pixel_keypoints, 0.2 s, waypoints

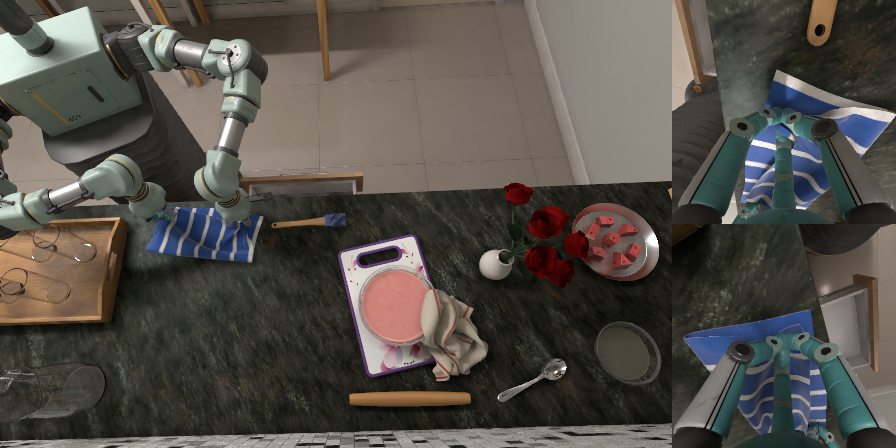R -486 -26 1069, 4 36 93, 78 -60 20, 0, tips 0 -3 146, 4 6 148, -8 2 143. L -255 -12 1054, 4 35 93, 64 71 -29, 0, tips 0 3 148, 5 -5 148, -9 -6 148. Base. Camera 1899, -4 -35 -93

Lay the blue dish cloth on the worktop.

R309456504326488502337477505t500513490i479485481m515494490 L398465504415500500406482507t500484488i478514481m523513482 B500500500
